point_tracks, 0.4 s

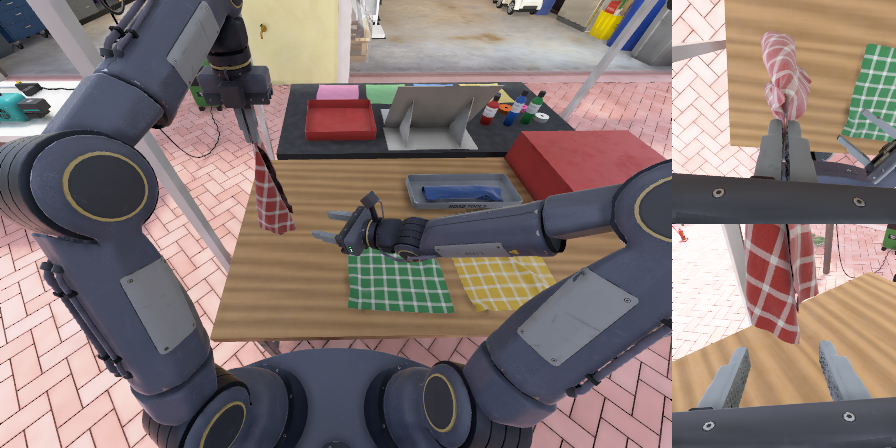R -26 2 611, -81 -13 58, 49 -68 54, 59. L -173 -182 509, 0 62 78, 100 0 1, 3. Base. Head 0 52. Camera 693, 0 -62 -78
0: (367.3, 230.7, 0.542)
1: (315.7, 235.0, 0.589)
2: (332.3, 213.0, 0.632)
10: (232.0, 69.5, 0.415)
11: (256.4, 134.3, 0.509)
12: (245.2, 134.3, 0.509)
base: (0.000, 0.000, 0.000)
head: (-0.001, 0.900)

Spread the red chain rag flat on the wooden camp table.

0: (364.5, 228.9, 0.546)
1: (313.8, 232.9, 0.595)
2: (329.9, 212.0, 0.636)
10: (231.3, 70.3, 0.412)
11: (255.3, 134.9, 0.507)
12: (245.3, 135.5, 0.505)
